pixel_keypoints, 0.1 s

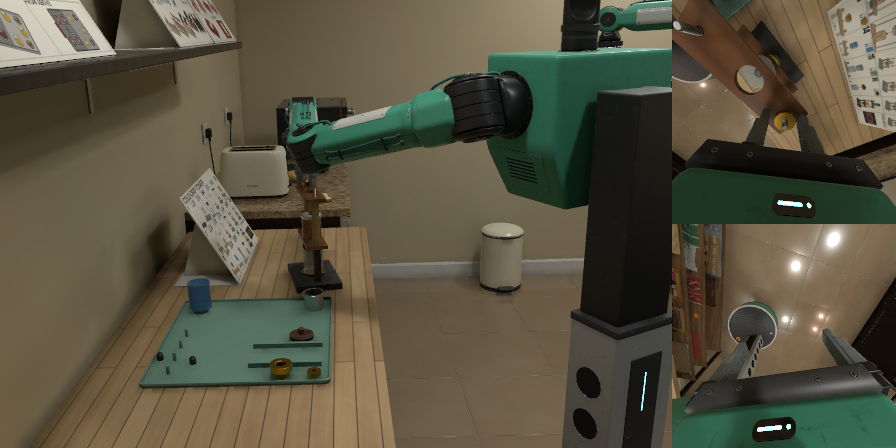R 760 -361 1854, 3 96 28, 90 -15 42, 110. L -87 -125 1917, 3 96 29, -77 -16 62, 41. Camera 1555, -3 -96 -29

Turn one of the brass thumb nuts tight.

R769244500749311500782306500 L468374500463434493476435506
